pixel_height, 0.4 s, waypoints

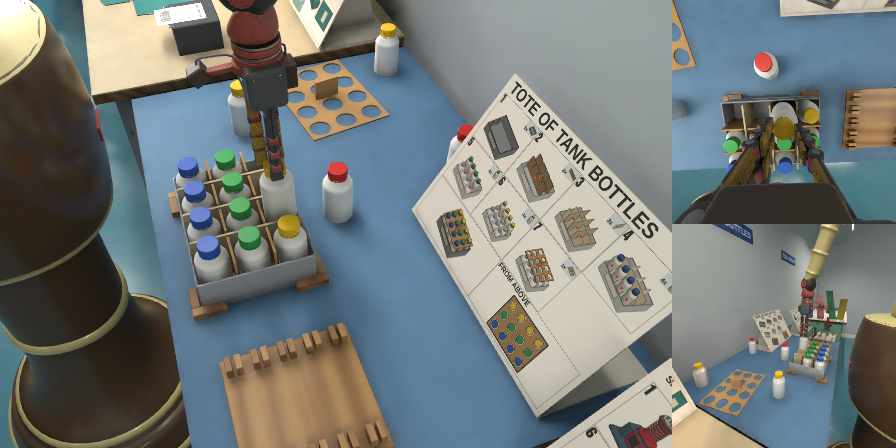R -99 580 645, 2 100 -1, 32 -2 -95, 32. Base. Camera 777, 0 75 66, 100 0 0

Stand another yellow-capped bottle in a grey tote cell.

R272164188501500501492 B500500500
